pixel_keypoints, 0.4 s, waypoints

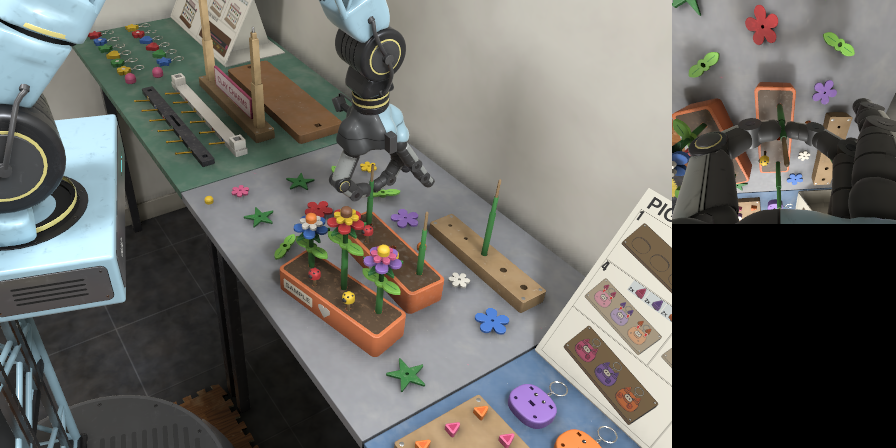R 63 -59 1147, 4 74 67, 85 -38 36, 3, tips 0 -16 157, 30 98 175, 0 11 160, -30 103 173. Camera 794, 2 -78 -63

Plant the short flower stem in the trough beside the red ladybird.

R534370504530457504539451503t500504498i500500500m500493497r500505496
